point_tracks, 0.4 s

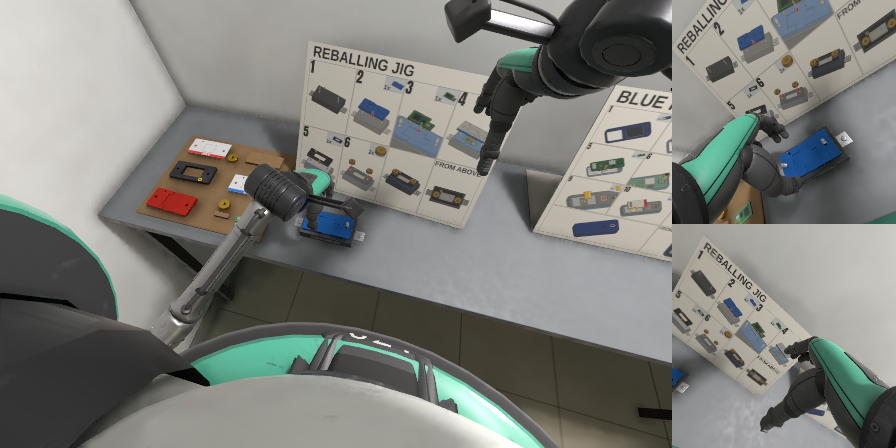R 201 -122 381, 1 50 86, 25 -84 48, 96, tips 15 -12 123, 21 106 124, 4 106 125, -13 107 122, -28 104 102. L -34 -27 588, 2 50 86, -26 84 -48, 62, tips 15 -8 124, 24 -84 125, 6 -86 125, -10 -40 62, -22 -40 56. Base. Camera 567, -1 -50 -87
0: (538.2, 37.6, 0.277)
1: (483.9, 164.3, 0.353)
2: (483.5, 105.4, 0.409)
3: (0.015, -0.012, 0.123)
4: (0.021, 0.106, 0.124)
5: (0.004, 0.106, 0.125)
6: (-0.013, 0.107, 0.122)
7: (-0.028, 0.104, 0.102)
10: (314.0, 172.0, 0.484)
11: (312.8, 226.4, 0.568)
12: (324.2, 194.4, 0.608)
13: (0.015, -0.008, 0.124)
14: (0.024, -0.084, 0.125)
15: (0.006, -0.086, 0.125)
16: (-0.010, -0.040, 0.062)
17: (-0.022, -0.040, 0.056)
base: (0.000, 0.000, 0.000)

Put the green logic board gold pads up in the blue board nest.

0: (538.0, 37.5, 0.277)
1: (483.6, 164.2, 0.353)
2: (483.3, 105.3, 0.409)
10: (314.2, 168.6, 0.477)
11: (312.3, 224.2, 0.561)
12: (323.9, 192.0, 0.600)
14: (0.024, -0.085, 0.125)
15: (0.006, -0.085, 0.125)
16: (-0.010, -0.040, 0.066)
17: (-0.021, -0.040, 0.059)
